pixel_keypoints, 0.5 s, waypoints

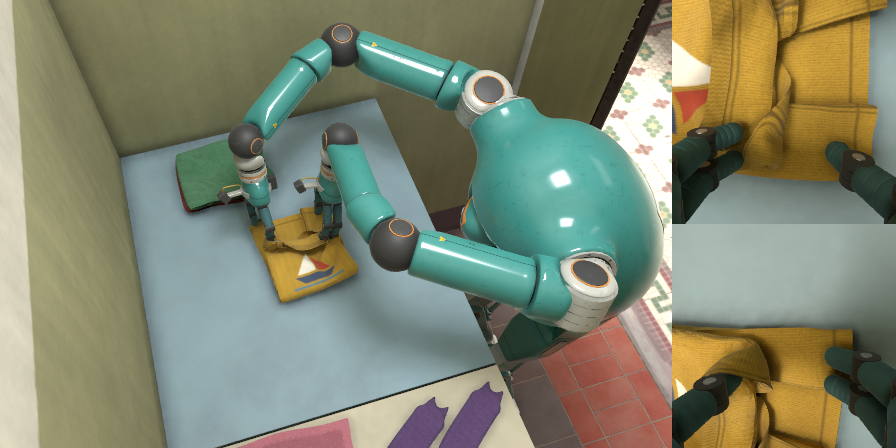R -161 10 1536, 10 76 64, -39 -56 73, 60, tips 0 -39 145, 12 38 147, -12 38 147. L -30 -6 1545, -17 70 69, -27 -71 66, 60, tips 0 39 145, 12 -38 147, -12 -38 147. Base. Camera 1340, -2 -55 -84

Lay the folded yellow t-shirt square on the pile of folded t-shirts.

R420442477433516494420473488t500499500i500501500m500501500 L496434483479462489490508493t500500500i500500500m500499500 B500500500
